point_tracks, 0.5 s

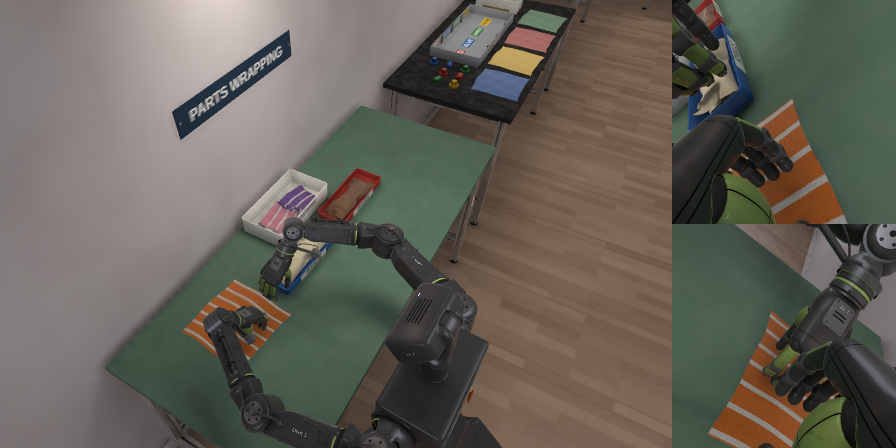R -179 218 1557, 1 68 73, -60 59 -54, 43, tips 15 18 124, 21 76 125, 4 76 125, -13 76 122, -28 79 109. L -258 352 1556, 2 68 73, -56 61 -56, 44, tips 15 -17 124, 21 -76 125, 4 -76 125, -13 -77 122, -28 -78 110. Base. Camera 1407, -1 -69 -73
0: (275.8, 267.4, 1.470)
1: (286.0, 283.8, 1.574)
2: (273.1, 296.8, 1.540)
3: (0.015, 0.018, 0.124)
4: (0.021, 0.076, 0.125)
5: (0.004, 0.076, 0.125)
6: (-0.013, 0.076, 0.122)
7: (-0.028, 0.079, 0.109)
10: (249.6, 311.4, 1.468)
11: (248.6, 339.1, 1.538)
12: (261.5, 324.7, 1.573)
13: (0.015, -0.017, 0.124)
14: (0.021, -0.076, 0.125)
15: (0.004, -0.076, 0.125)
16: (-0.013, -0.077, 0.122)
17: (-0.028, -0.078, 0.110)
base: (0.000, 0.000, 0.000)

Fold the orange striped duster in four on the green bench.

0: (275.1, 266.3, 1.482)
1: (284.9, 282.3, 1.588)
2: (272.8, 295.6, 1.553)
6: (-0.013, 0.077, 0.122)
7: (-0.027, 0.078, 0.109)
10: (250.5, 313.8, 1.482)
11: (249.5, 341.2, 1.551)
12: (262.3, 326.8, 1.587)
15: (0.004, -0.077, 0.125)
